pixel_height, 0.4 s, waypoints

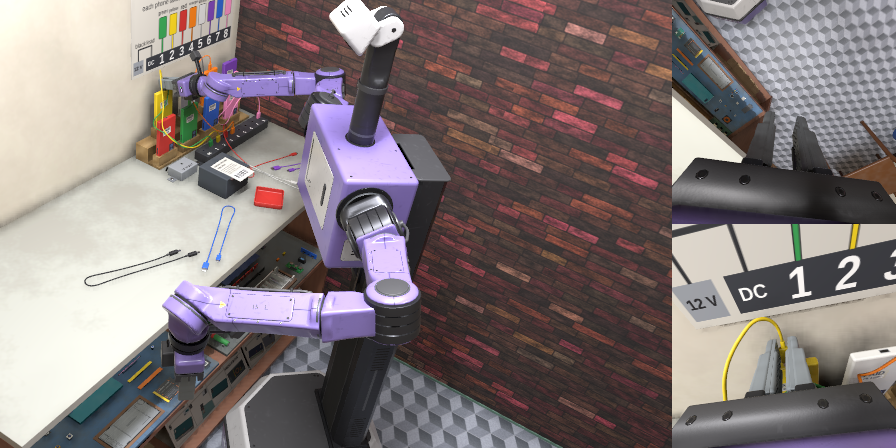R -364 971 1905, -83 31 46, 49 0 87, 11. L -97 1016 794, 0 100 0, 24 0 -97, 24. Base. Camera 1215, 11 59 80, 98 -18 0

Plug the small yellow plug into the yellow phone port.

R164086229500500499489 L185386199 B500500500
